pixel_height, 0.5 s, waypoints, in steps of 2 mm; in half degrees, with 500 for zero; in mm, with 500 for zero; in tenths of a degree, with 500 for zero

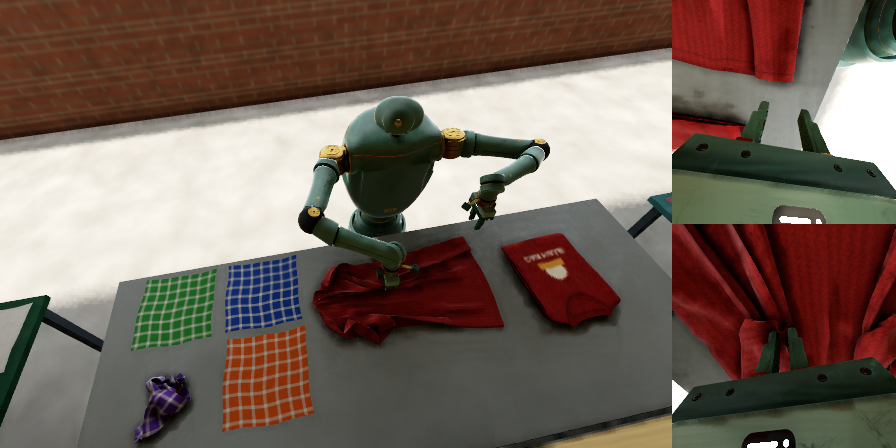R 148 1122 589, 0 100 0, 10 0 -100, 13. L 508 1035 813, 0 100 0, -18 0 98, 42. Base. Camera 1955, -3 78 62, 100 4 0

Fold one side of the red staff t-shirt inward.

R385282416500500500493 L474221460
